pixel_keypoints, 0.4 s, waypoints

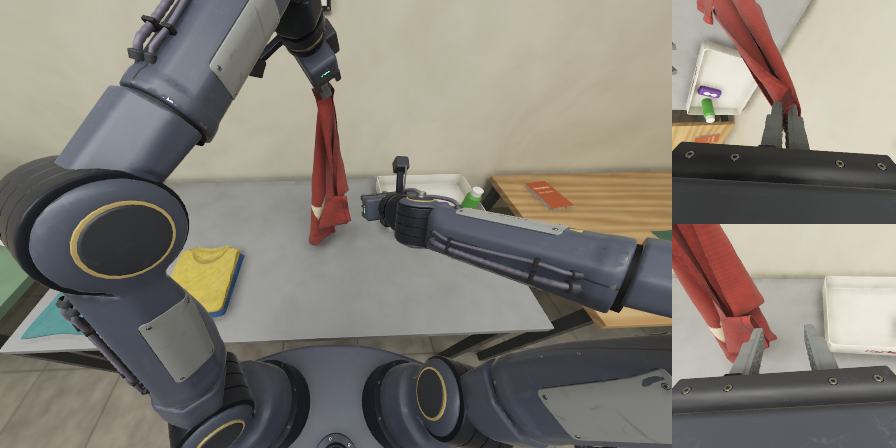R 100 -69 572, -14 -29 95, 98 -14 10, 44. L -24 -271 453, 18 6 98, -50 -86 14, 3. Base. Head 0 50. Camera 710, 0 -64 -77

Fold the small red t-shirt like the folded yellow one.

R560474481526466484550459489 L457226485469295492473316493 B500500500 E500499
